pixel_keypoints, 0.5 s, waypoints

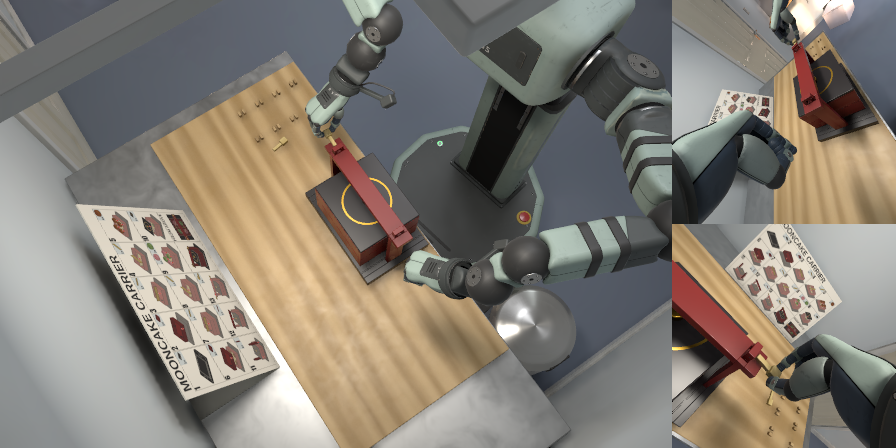R -18 -188 1281, 2 36 93, -85 50 -17, 3, tips 14 28 104, 13 51 105, 5 37 55, -8 36 49. L 156 92 1140, 2 34 94, 87 46 -19, 0, tips 18 -37 68, 14 -40 105, 6 -37 62, -9 -34 56. Base. Camera 1351, -3 -33 -94

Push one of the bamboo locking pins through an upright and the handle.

R493322495499366495491372496t501505499i501495499m500500500r500500500 L593546500t500500500i500499500m500500500r500500500 B500500500
